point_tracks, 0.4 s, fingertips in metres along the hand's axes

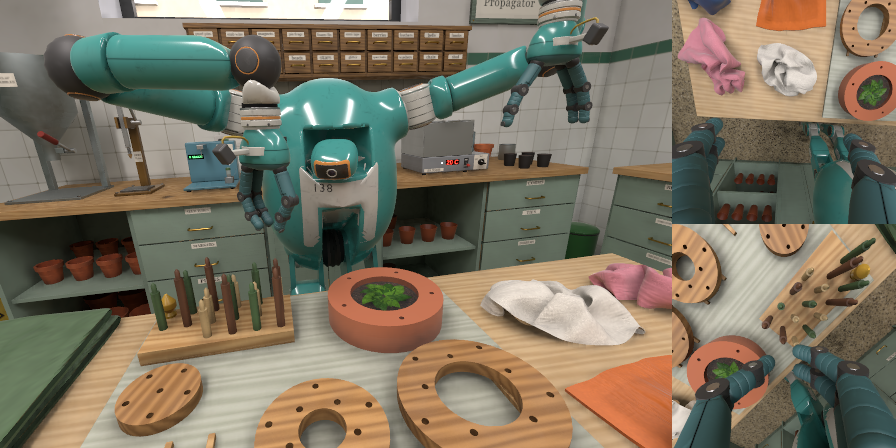R -108 -6 528, 3 95 32, -82 -16 55, 19, tips 0 -18 146, 12 17 147, -12 17 147. L 380 -196 579, 5 95 30, -98 10 -16, 126, tips 0 75 145, 12 -74 147, -12 -74 147. Base. Camera 1160, -4 -95 -30
0: (262.7, 145.6, 0.489)
1: (278.4, 221.6, 0.517)
2: (261.8, 217.9, 0.538)
3 thumb: (0.000, -0.018, 0.146)
4 index: (0.012, 0.017, 0.147)
5 middle: (-0.012, 0.017, 0.147)
10: (554.0, 41.6, 0.543)
11: (507.6, 117.4, 0.567)
12: (577.7, 113.9, 0.591)
13 thumb: (0.000, 0.075, 0.145)
14 index: (0.012, -0.074, 0.147)
15 middle: (-0.012, -0.074, 0.147)
base: (0.000, 0.000, 0.000)

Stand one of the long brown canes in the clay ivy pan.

0: (264.7, 162.3, 0.495)
1: (280.1, 236.5, 0.523)
2: (263.6, 232.2, 0.544)
4 index: (0.012, 0.018, 0.147)
5 middle: (-0.012, 0.018, 0.147)
10: (554.0, 41.5, 0.543)
11: (507.7, 117.3, 0.567)
12: (577.8, 113.9, 0.591)
